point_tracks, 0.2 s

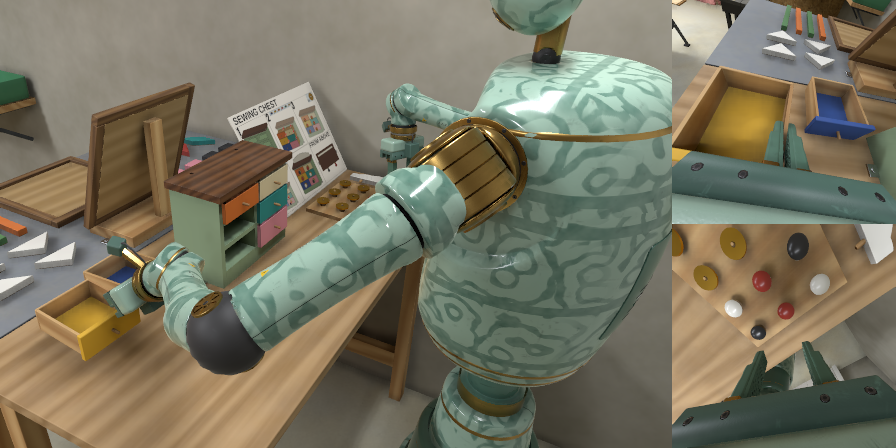R 170 -108 1424, 0 93 38, 80 -23 55, 50. L -401 136 994, -71 30 64, 50 -42 76, 4. Base. Camera 716, 5 -87 -49
0: (401.9, 136.6, 1.379)
1: (390.0, 184.3, 1.405)
2: (409.6, 179.4, 1.443)
10: (148.1, 282.8, 0.917)
11: (121.2, 294.1, 1.003)
12: (110.4, 301.1, 0.985)
base: (0.000, 0.000, 0.000)

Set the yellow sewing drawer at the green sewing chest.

0: (401.9, 136.7, 1.379)
1: (389.9, 184.3, 1.405)
2: (409.6, 179.4, 1.444)
10: (181.9, 276.5, 0.924)
11: (150.3, 287.8, 1.007)
12: (141.9, 293.5, 0.992)
